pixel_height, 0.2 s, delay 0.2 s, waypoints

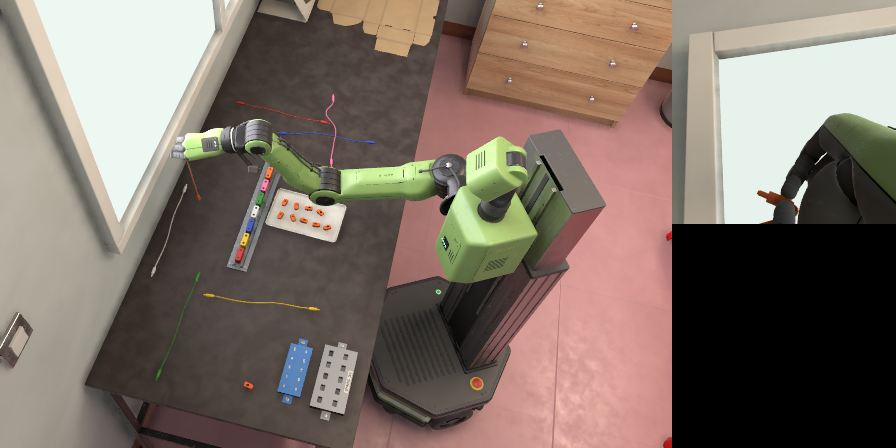R -297 1330 1047, -66 59 46, -73 -37 -57, 0, tips 18 37 106, 19 55 107, 7 45 63, -10 43 56. Base. Camera 1669, 6 84 53, 100 -7 0

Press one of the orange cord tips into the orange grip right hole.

R179149339499500500500t500505498i501493496m500500501r500500500 B500500500
